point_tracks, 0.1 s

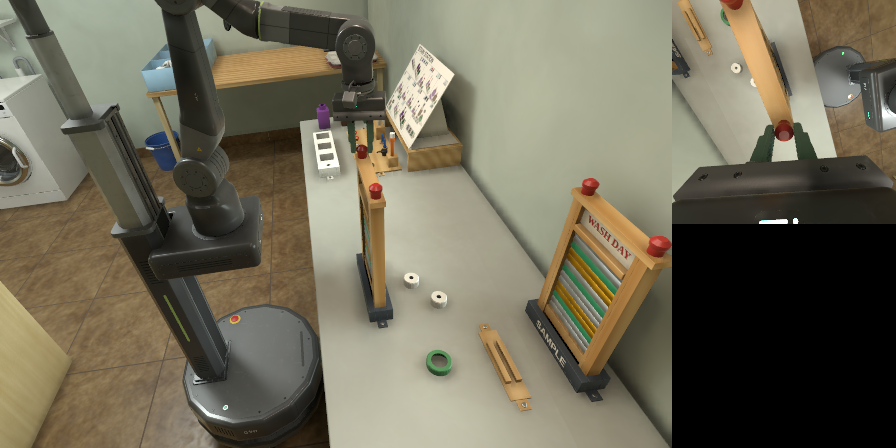R 59 -177 897, 9 78 62, -99 -2 17, 27. Base. Camera 814, -9 -78 -62
0: (357.9, 94.3, 0.823)
1: (371.0, 145.6, 0.893)
2: (350.6, 145.9, 0.901)
base: (0.000, 0.000, 0.000)

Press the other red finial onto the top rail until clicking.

0: (357.9, 93.6, 0.823)
1: (370.8, 145.0, 0.893)
2: (350.8, 145.3, 0.900)
